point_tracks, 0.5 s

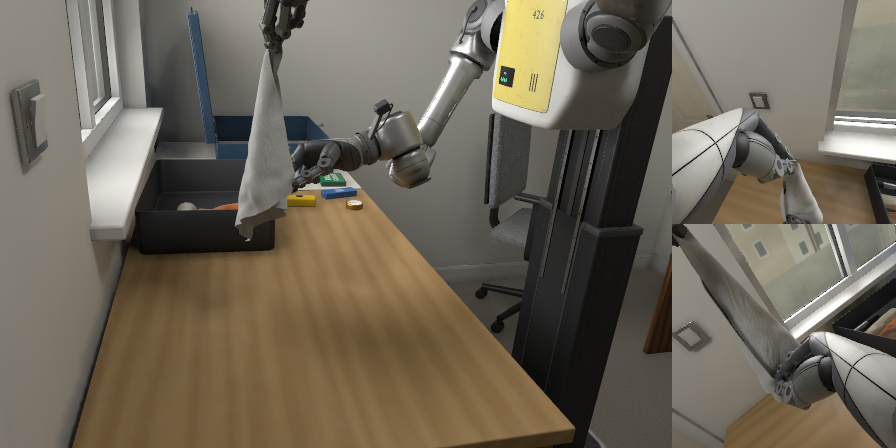R -70 -72 960, -45 65 -61, -88 -21 42, 0, tips 19 49 132, 26 60 135, 6 56 132, -11 47 60. L -99 -291 874, -35 70 62, 73 -21 65, 0, tips 17 -44 135, 21 -54 136, 7 -49 135, -11 -46 60. Base. Camera 551, 5 -93 -36
0: (326.2, 143.2, 1.034)
1: (299.9, 182.9, 0.956)
2: (290.2, 180.9, 0.964)
3: (0.019, 0.049, 0.132)
4: (0.026, 0.060, 0.135)
5: (0.006, 0.056, 0.132)
6: (-0.011, 0.047, 0.060)
10: (296.6, -34.0, 0.799)
11: (278.2, 40.4, 0.880)
12: (268.1, 40.4, 0.867)
13: (0.017, -0.044, 0.135)
14: (0.021, -0.054, 0.136)
15: (0.007, -0.049, 0.135)
16: (-0.011, -0.046, 0.060)
base: (0.000, 0.000, 0.000)

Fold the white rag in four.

0: (329.0, 139.3, 1.041)
1: (304.8, 178.7, 0.962)
2: (291.8, 176.1, 0.973)
3: (0.017, 0.038, 0.134)
4: (0.025, 0.061, 0.135)
5: (0.007, 0.062, 0.136)
6: (-0.011, 0.043, 0.069)
10: (296.7, -34.1, 0.799)
11: (278.3, 40.4, 0.880)
12: (268.2, 40.3, 0.867)
13: (0.021, -0.074, 0.121)
14: (0.021, -0.037, 0.128)
15: (0.005, -0.037, 0.127)
